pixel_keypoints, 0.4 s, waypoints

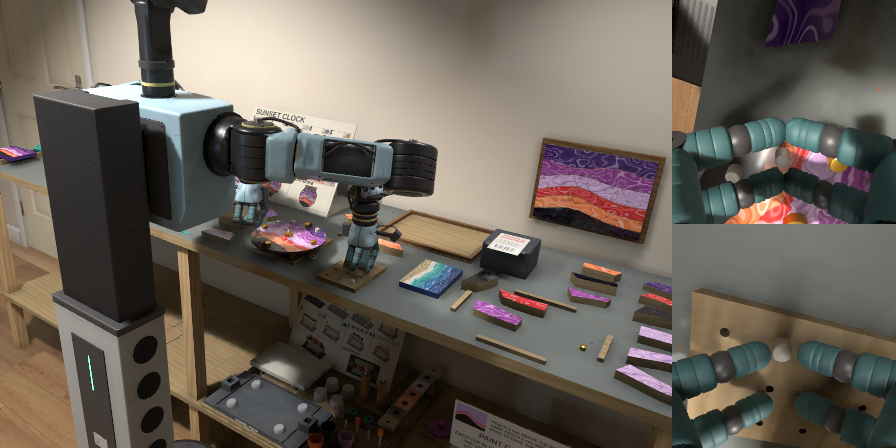R 62 119 1414, -4 93 38, -32 34 -88, 14, tips 19 -15 109, 19 15 109, -19 15 109, -19 -15 109. L -226 12 1534, -4 92 38, 24 -36 90, 0, tips 19 7 109, 19 -6 108, -19 -7 108, -19 7 108. Base. Camera 649, 4 -93 -38

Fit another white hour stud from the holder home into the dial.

R527504500525567497522574503t500503499i500495500m500491500r500509500 L414442500t500499499i500501498m500501499r500498499 B500500500
